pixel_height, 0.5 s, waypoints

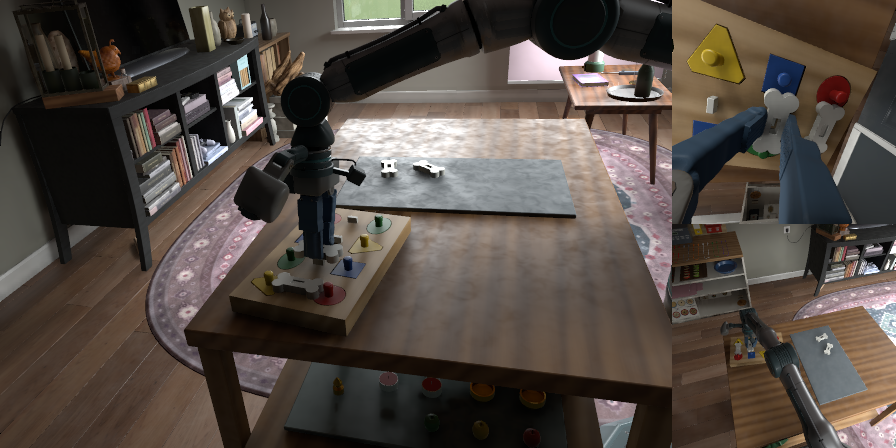R -73 459 768, -6 99 -13, -40 -14 -91, 22. Base. Camera 529, -4 47 88, 100 8 0

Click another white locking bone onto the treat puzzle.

R314250067500501500478 B500500500
